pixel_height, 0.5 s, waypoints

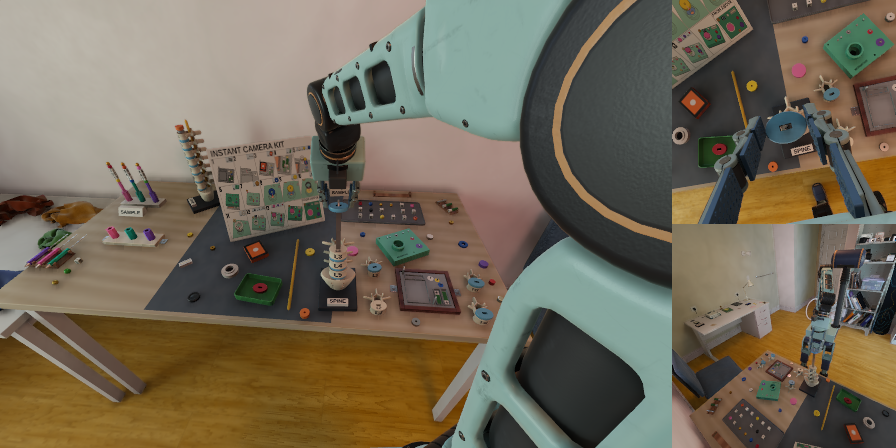R 6 348 519, 2 89 45, 100 0 -3, 46. Base. Camera 702, 0 63 78, 100 0 0

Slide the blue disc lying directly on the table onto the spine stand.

R337223282508500499492 B500500500
